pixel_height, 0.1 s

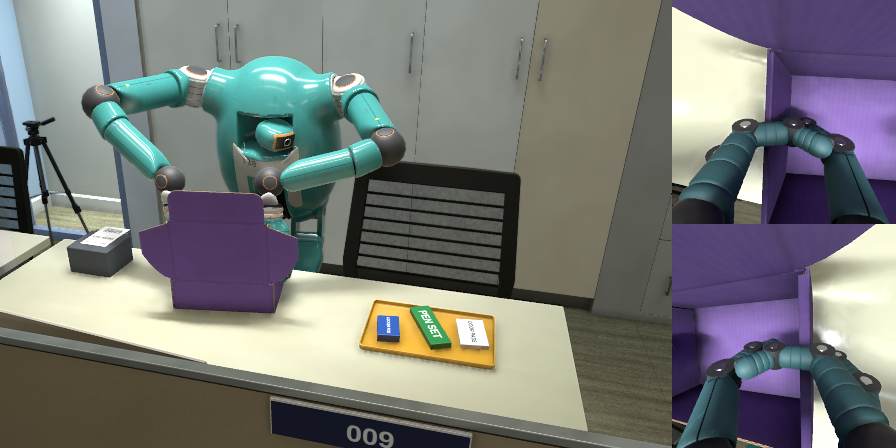R -341 704 1262, 22 91 -36, -97 25 4, 2, tips 0 -12 142, 12 -24 96, -12 39 145. L -143 704 1248, 2 95 -32, -100 4 5, 0, tips 0 4 140, 12 23 94, -12 -21 146. Base. Camera 762, 1 41 91, 100 -2 0

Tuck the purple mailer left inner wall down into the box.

R191280041502500498501i500504507m500496500 L270282046501500503500t500488492i500492514m500529487 B500500500
